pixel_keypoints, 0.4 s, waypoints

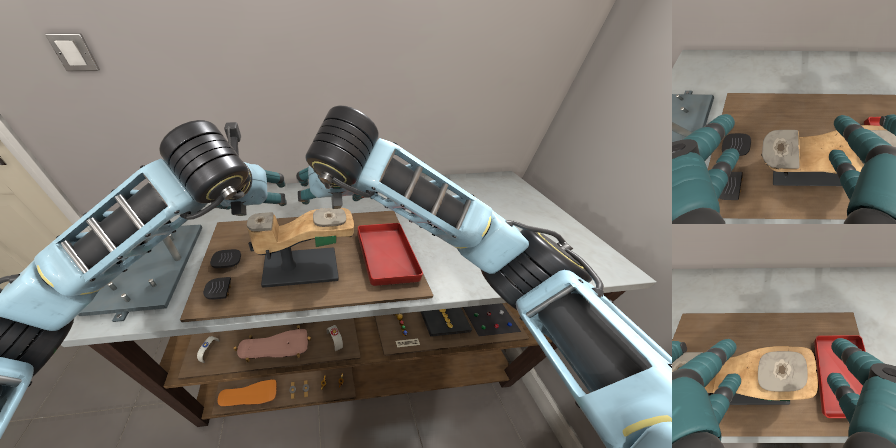R -11 -69 517, -8 9 99, 99 -7 9, 86, tips 19 -51 132, 19 51 131, -19 51 131, -19 -51 131. L -161 -58 503, -8 4 100, 99 -7 9, 90, tips 19 53 131, 19 -53 131, -19 -53 131, -19 53 131. Base. Camera 535, 0 -77 -64

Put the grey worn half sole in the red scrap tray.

R495450595467468575518463573t500500500i500500500m500500500r500500500 L407462620450474591396479594t500500500i500500499m500500499r500500500 B500500500
